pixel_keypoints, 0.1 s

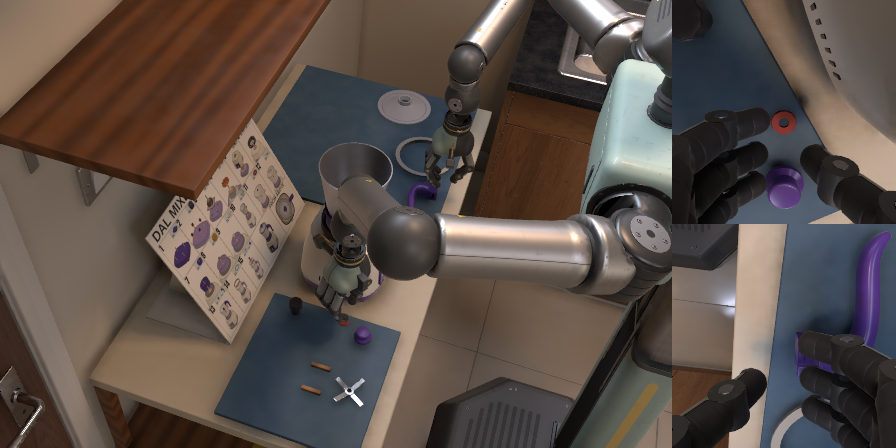R 255 -111 1742, -5 67 74, -99 -12 5, 20, tips 0 -20 145, 23 18 146, 0 18 147, -23 18 146. L 18 159 1505, -5 67 74, 80 -42 43, 19, tips 0 19 145, 23 -18 147, 0 -18 146, -23 -17 147. Base. Camera 1291, 5 -67 -74

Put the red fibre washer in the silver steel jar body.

R616369500617429500597426500t500500500i500499500m500500500r500499500 L510571510515617510498633508t500501500i500500500m500500500r500500500 B500500500
